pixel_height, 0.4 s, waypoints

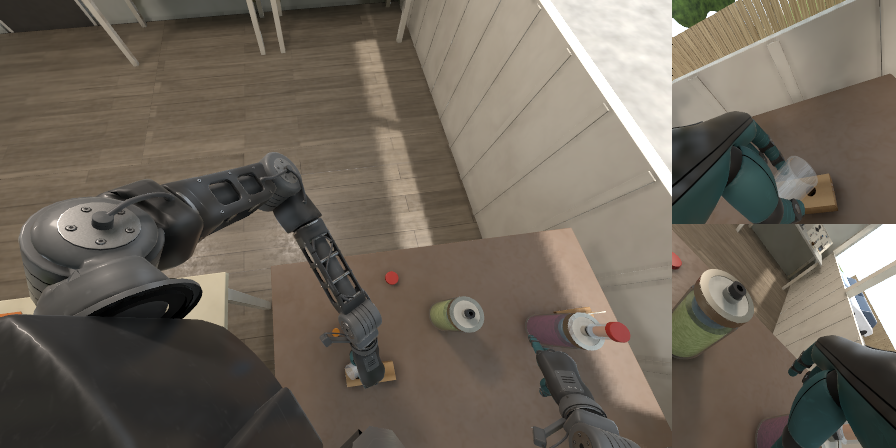R 489 702 -93, 34 94 1, 2 -1 100, 72, tips 15 -12 123, 15 106 123, 7 43 74, -10 41 66. L 60 785 -111, -13 99 -9, -45 3 89, 19, tips 17 -23 124, 17 -69 125, 7 -45 62, -10 -43 56. Base. Head 52 69. Camera 921, 0 93 36, 100 0 0

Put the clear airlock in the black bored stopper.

R537363218500501500501t501500500i500500500m500500500r500500499 L392352184479460529485t502473492i503526491m500500500r500500500 B500500500
